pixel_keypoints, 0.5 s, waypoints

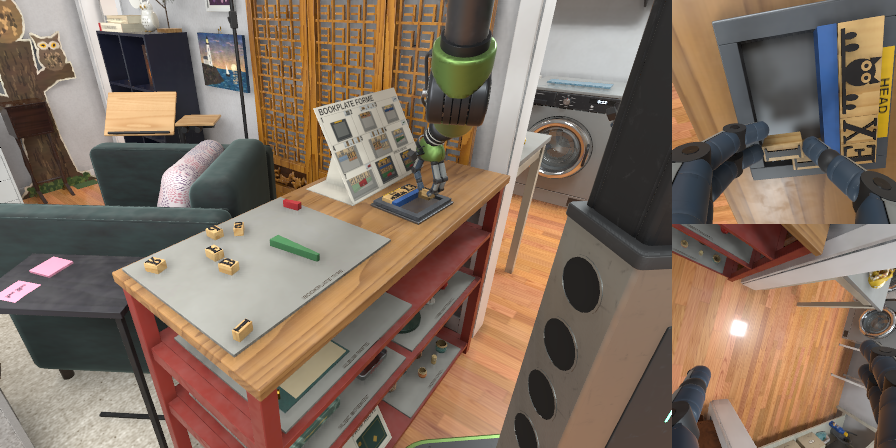R 689 -182 961, 15 40 91, 18 -91 37, 126, tips 0 -75 146, 12 74 147, -12 74 147. L 265 -104 1164, 3 89 46, -53 -38 76, 31, tips 0 25 146, 12 -21 146, -12 -25 147. Base. Camera 527, 0 -88 -48

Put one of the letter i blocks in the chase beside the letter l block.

R812338500i500500500m500500500 L594395511584450508595457514t500499500i500500500m500501500 B500500500
